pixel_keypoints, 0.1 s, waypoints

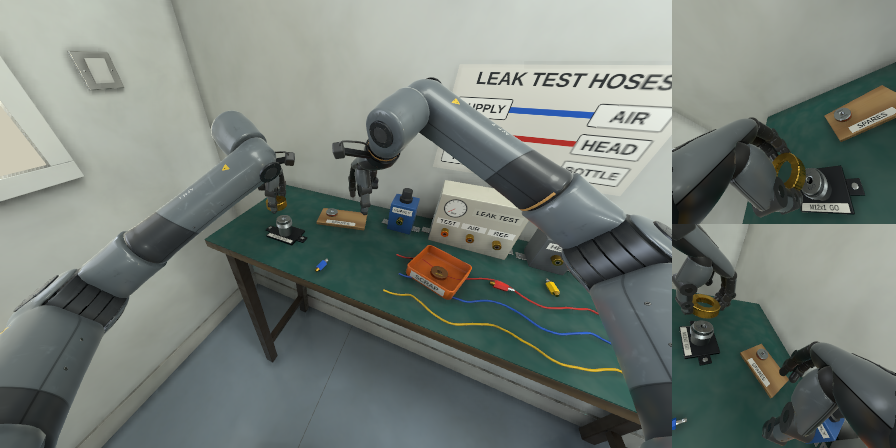R 59 -60 543, -1 81 59, -14 -58 80, 64, tips 17 6 124, 27 86 125, 6 87 125, -13 40 67. L -160 -62 607, 0 81 59, 0 59 -81, 46, tips 17 -14 124, 26 -76 125, 6 -76 125, -14 -43 57. Base. Head 2 36. Camera 416, 0 -81 -59

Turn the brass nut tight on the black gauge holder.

R527387500527474506520451495t500500500i500500500m500500500r500500500 L438418520446488529446474507t502476496i500511498m499512497r500501500 B500500500 E500499
